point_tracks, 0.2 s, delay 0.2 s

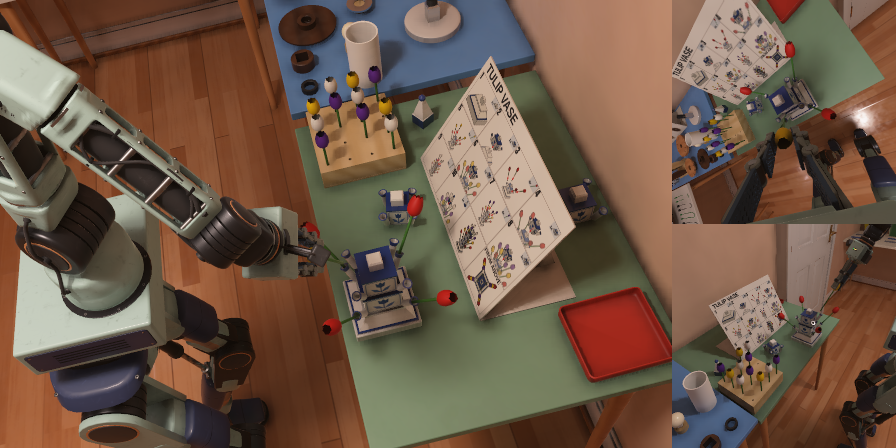R -38 49 1125, 35 14 93, 1 99 -15, 27. Base. Camera 1212, -13 -56 -82
0: (279.3, 246.0, 1.014)
1: (311.1, 239.6, 1.129)
2: (311.3, 269.2, 1.122)
base: (0.000, 0.000, 0.000)

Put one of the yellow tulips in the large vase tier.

0: (285.8, 288.9, 1.015)
1: (320.9, 277.7, 1.127)
2: (319.5, 304.2, 1.123)
